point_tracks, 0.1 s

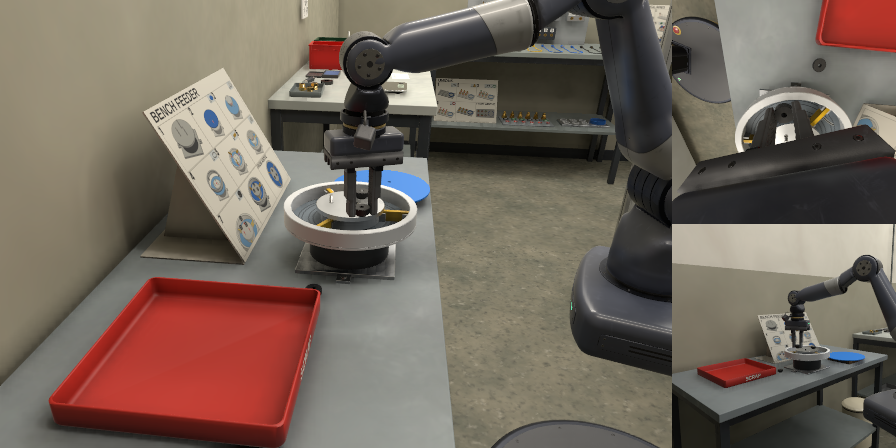R 40 -27 866, -1 90 43, -97 10 -23, 24. Camera 479, 1 -91 -42
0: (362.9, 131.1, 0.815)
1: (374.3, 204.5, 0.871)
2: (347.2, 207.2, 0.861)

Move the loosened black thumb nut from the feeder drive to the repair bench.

0: (364.4, 158.1, 0.776)
1: (368.9, 235.1, 0.826)
2: (355.5, 235.0, 0.826)
